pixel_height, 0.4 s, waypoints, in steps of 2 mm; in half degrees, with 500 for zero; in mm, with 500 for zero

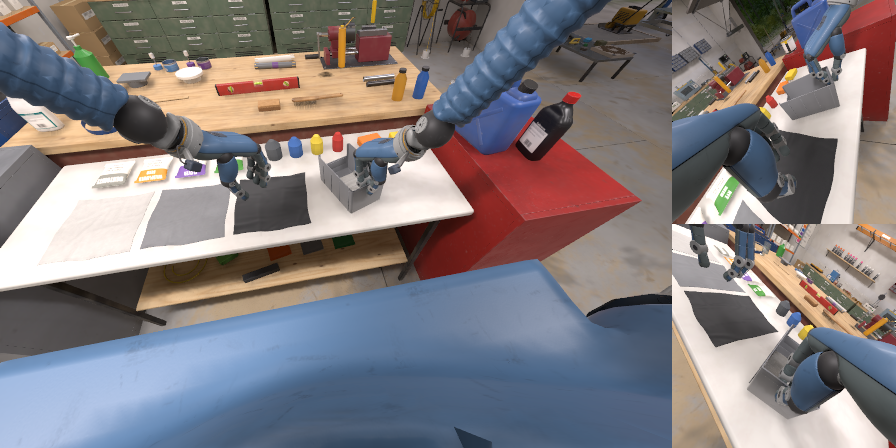R 112 563 562, 0 100 0, -63 0 78, 0, tips 27 62 198, 36 86 200, 7 84 199, -22 83 192. L -263 504 504, 0 100 0, -56 0 -83, 43, tips 27 -41 198, 37 -109 200, 7 -109 200, -22 -110 194. Camera 1474, 0 81 58, 100 0 0

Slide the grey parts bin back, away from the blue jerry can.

R367186456500500500500t501523492i500484494m500496498r500500500 L251186485500500500499t500500500i500500500m500499500r500500500
